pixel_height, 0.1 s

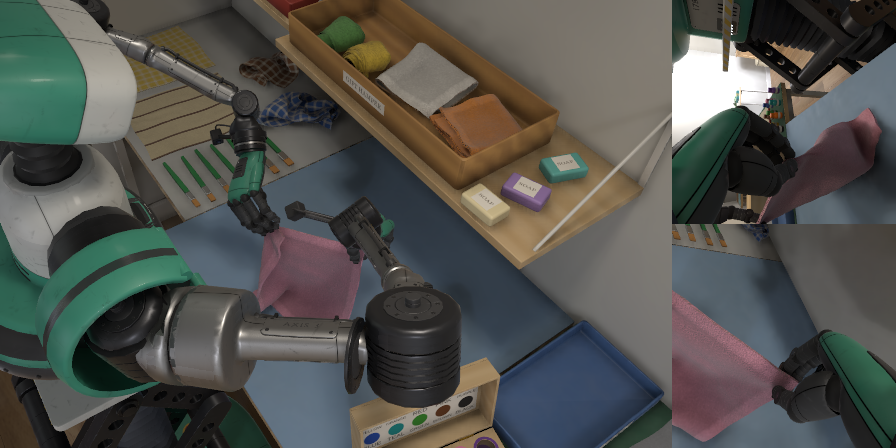R 47 903 728, -2 100 -4, 28 5 96, 0, tips 16 43 122, 20 57 125, 4 56 124, -13 53 121, -27 55 109. L -121 907 805, 52 79 -33, 49 5 87, 0, tips 19 -44 122, 21 -59 126, 4 -54 124, -12 -52 121, -28 -54 109. Base. Camera 1092, 1 75 67, 100 -1 0

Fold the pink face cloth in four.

R360255174499500500500t501510496i500492497m500498499r500500500l500501500 L271224171500498500500t498489496i499511496m500502499r500500500 B500500500
